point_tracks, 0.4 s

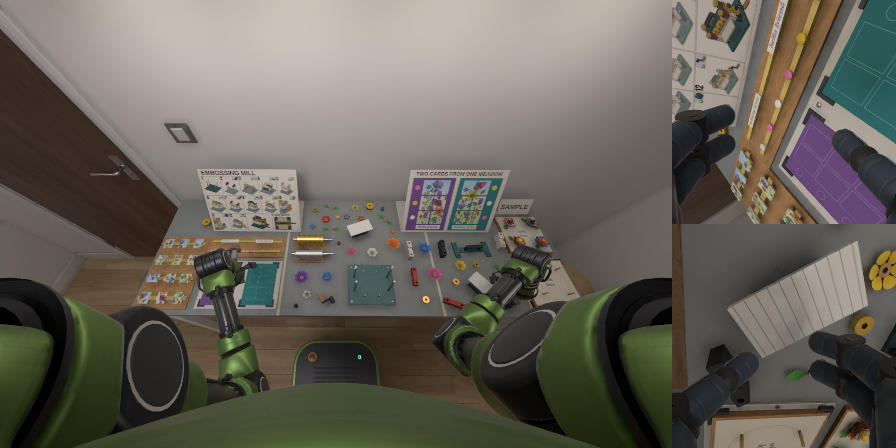R 618 239 843, 12 32 94, -32 -88 34, 36, tips 0 -27 145, 12 26 147, -12 26 147. L -370 145 855, -20 -15 97, 22 96 20, 69, tips 0 44 145, 12 -43 147, -12 -43 147. Base. Head 0 57. Camera 938, 0 -54 -84
0: (520.3, 284.6, 0.730)
1: (503.4, 293.9, 0.833)
2: (495.0, 279.4, 0.852)
3: (0.000, -0.027, 0.145)
4: (0.012, 0.026, 0.147)
5: (-0.012, 0.026, 0.147)
10: (230.0, 272.7, 0.739)
11: (241.5, 271.8, 0.864)
12: (234.5, 250.2, 0.846)
13: (0.000, 0.044, 0.145)
14: (0.012, -0.043, 0.147)
15: (-0.012, -0.043, 0.147)
base: (0.000, 0.000, 0.000)
head: (0.000, 1.000)

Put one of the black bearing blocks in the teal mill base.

0: (545.2, 290.1, 0.744)
1: (529.1, 304.1, 0.835)
2: (515.7, 291.0, 0.861)
3: (0.000, -0.027, 0.146)
10: (230.3, 272.7, 0.739)
11: (241.7, 271.9, 0.864)
12: (234.7, 250.1, 0.846)
14: (0.012, -0.043, 0.146)
15: (-0.012, -0.043, 0.146)
